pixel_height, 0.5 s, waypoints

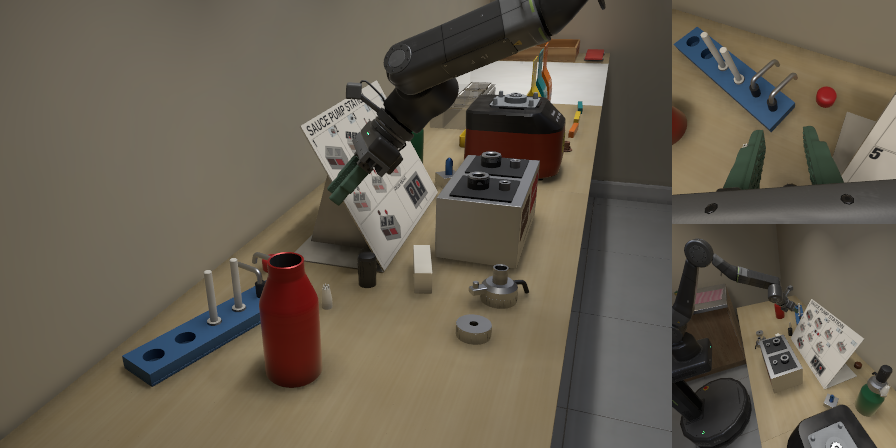R -12 364 970, -67 74 -6, -8 0 100, 34. Base. Camera 540, -2 40 92, 100 4 0

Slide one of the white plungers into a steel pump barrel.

R247235148500498499500
